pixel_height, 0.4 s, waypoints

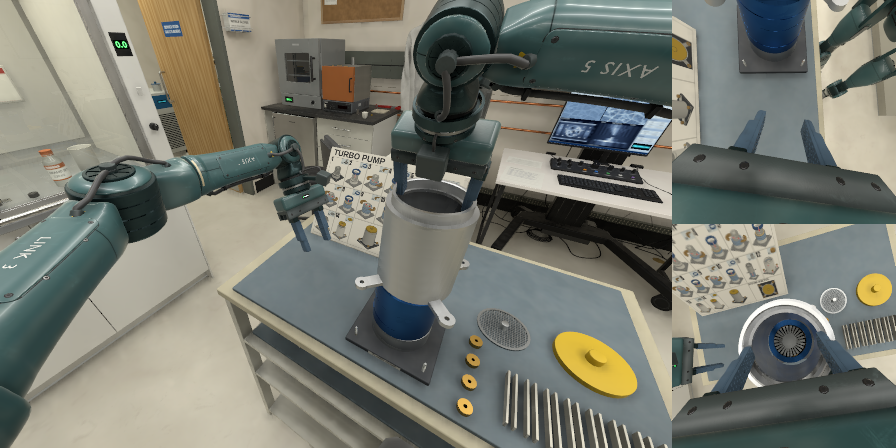R 148 182 346, 21 91 37, 86 1 -52, 87. L -46 368 467, 32 89 -34, -72 0 -69, 50. Base. Head 11 34. Camera 548, 0 57 82, 100 0 0

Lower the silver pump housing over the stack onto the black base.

R430192367500500500517 L315240180 B500500500
